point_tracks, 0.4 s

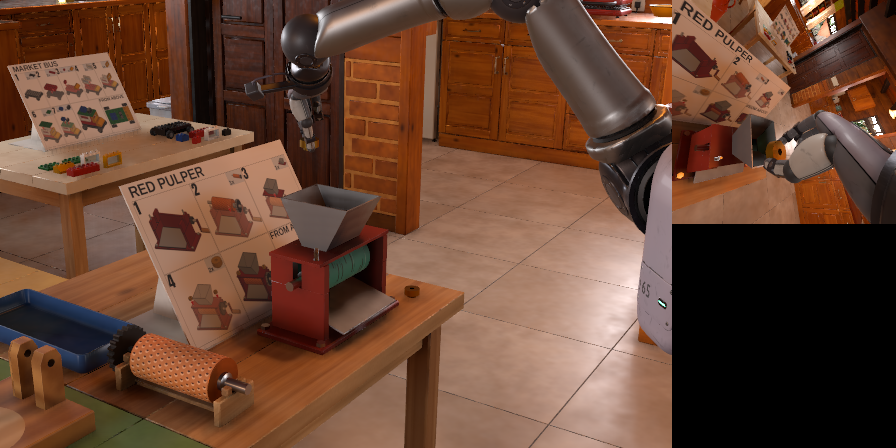R -42 -127 1322, 15 88 46, -19 -43 88, 13, tips 12 21 104, 12 56 105, 5 38 53, -9 36 47. Base. Camera 656, 1 -95 -32
0: (293.4, 63.0, 1.267)
1: (309.0, 142.7, 1.307)
2: (305.4, 135.4, 1.336)
3: (0.012, 0.021, 0.104)
4: (0.012, 0.056, 0.105)
5: (0.005, 0.038, 0.053)
6: (-0.009, 0.036, 0.047)
base: (0.000, 0.000, 0.000)

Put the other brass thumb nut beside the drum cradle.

0: (265.3, 69.7, 1.166)
1: (283.1, 154.9, 1.208)
2: (283.4, 149.8, 1.226)
3: (0.014, 0.041, 0.098)
4: (0.015, 0.036, 0.098)
5: (0.005, 0.038, 0.052)
6: (-0.009, 0.035, 0.048)
